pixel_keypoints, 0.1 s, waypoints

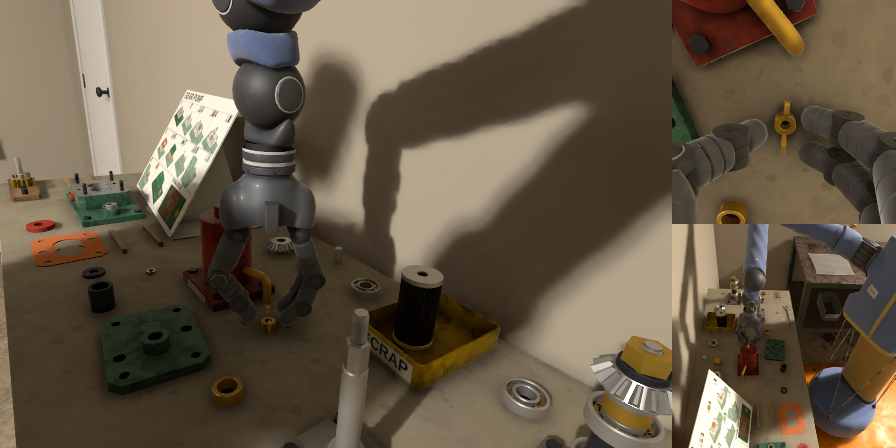R -88 107 507, -6 94 33, 97 -2 24, 26, tips 0 -25 176, 15 23 178, -15 23 178. Base. Camera 1163, 7 -94 -34

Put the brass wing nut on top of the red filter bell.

R432503506412634505450630507t500500500i500500500m500501500 B499500500
